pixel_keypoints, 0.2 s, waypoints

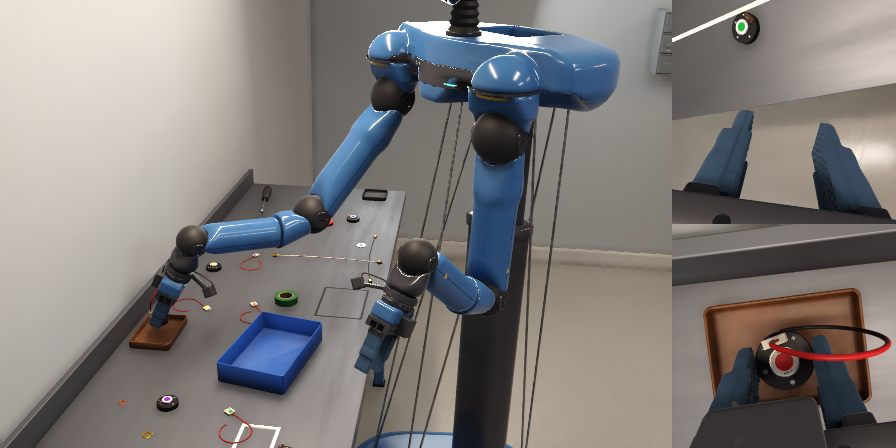R -427 223 1714, -43 82 38, 9 -38 92, 43. L 64 268 1347, -41 91 5, 46 16 87, 47. Base. Camera 907, 0 -93 -38

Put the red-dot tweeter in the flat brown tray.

R341592506321658509328641504 L558623500 B500500500
